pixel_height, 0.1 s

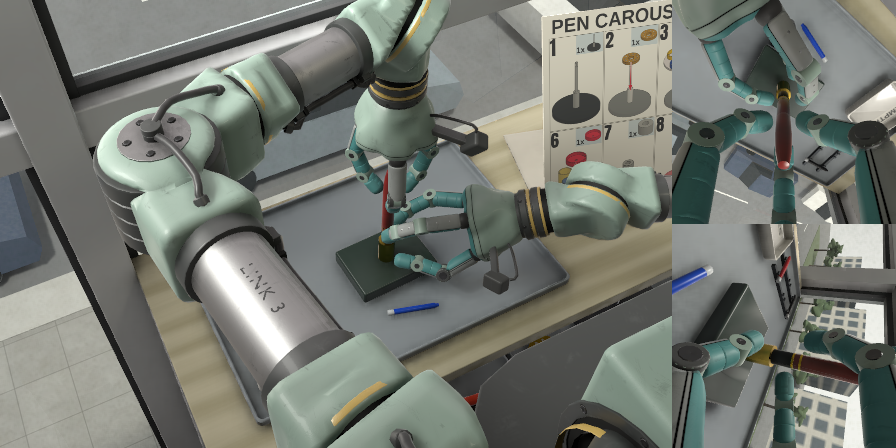R 63 755 590, -94 35 6, -27 -82 51, 39, tips 0 -28 147, 24 14 146, -24 14 146. L 51 673 599, 0 100 0, 2 0 -100, 23, tips 0 20 146, 17 -10 147, -17 -10 147. Base. Camera 832, -2 78 63, 100 2 0

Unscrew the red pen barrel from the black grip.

R394239075500500500501i500500500m500500500 L391188157500500500491t500496500i495503500m505503500 B500500500
